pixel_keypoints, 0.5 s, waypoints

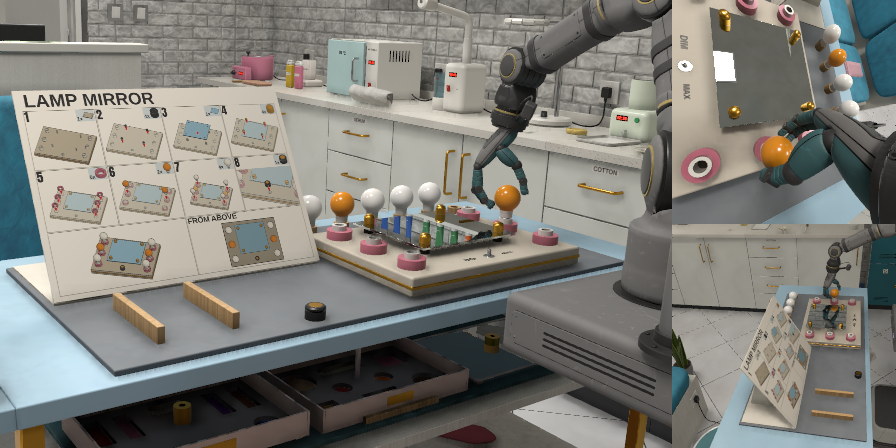R 292 -49 1455, 40 91 9, -87 35 35, 48, tips 13 9 105, 20 70 105, 5 69 105. Base. Camera 1234, 4 -97 -24

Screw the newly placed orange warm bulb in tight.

R664369455676438523662475474t500500500i500500500m500500500 B500500500
